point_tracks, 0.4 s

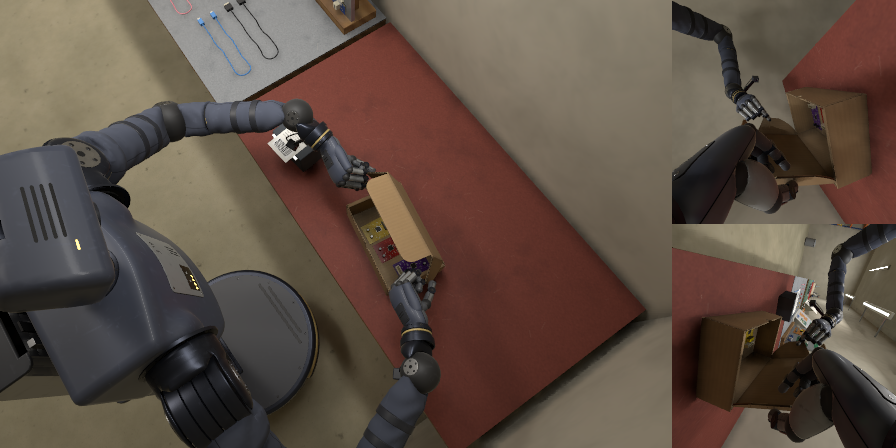R 190 120 970, 60 -50 62, -75 -62 23, 13, tips 15 25 124, 16 63 125, 6 44 74, -10 40 66, -21 39 60. L 81 -111 1051, 91 14 40, 1 -95 31, 6, tips 15 -31 124, 15 -61 126, 7 -44 74, -10 -40 66, -21 -39 60. Base. Camera 1115, -4 -31 -95
0: (393.1, 312.2, 0.896)
1: (427.9, 282.7, 0.966)
2: (415.8, 272.9, 0.974)
3: (0.015, 0.025, 0.124)
4: (0.016, 0.063, 0.125)
5: (0.006, 0.044, 0.074)
6: (-0.010, 0.040, 0.066)
7: (-0.021, 0.039, 0.060)
10: (322.9, 166.2, 1.003)
11: (369.3, 170.9, 1.055)
12: (369.4, 181.2, 1.047)
13: (0.015, -0.031, 0.124)
14: (0.015, -0.061, 0.126)
15: (0.007, -0.044, 0.074)
16: (-0.010, -0.040, 0.066)
17: (-0.021, -0.039, 0.060)
base: (0.000, 0.000, 0.000)

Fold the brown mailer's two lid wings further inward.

0: (394.9, 311.8, 0.894)
1: (429.1, 282.8, 0.966)
2: (418.5, 273.9, 0.973)
4: (0.017, 0.055, 0.126)
5: (0.006, 0.044, 0.075)
6: (-0.010, 0.040, 0.067)
7: (-0.021, 0.039, 0.059)
10: (323.8, 165.2, 1.002)
11: (369.7, 170.9, 1.055)
12: (369.9, 178.7, 1.049)
13: (0.015, -0.037, 0.124)
14: (0.017, -0.052, 0.126)
15: (0.006, -0.043, 0.074)
16: (-0.010, -0.040, 0.067)
